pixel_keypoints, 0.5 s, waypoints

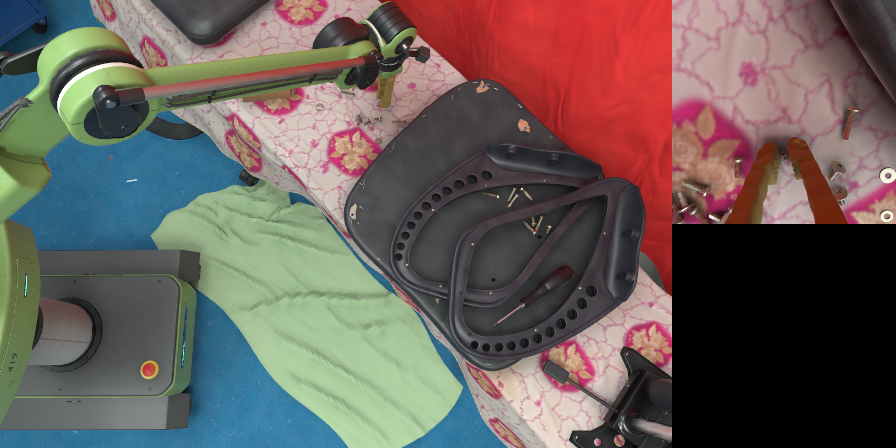R 114 -303 1208, 4 26 96, 31 91 -26, 8. Camera 1103, -3 -27 -96

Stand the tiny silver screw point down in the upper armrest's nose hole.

R549269503546305502548316503
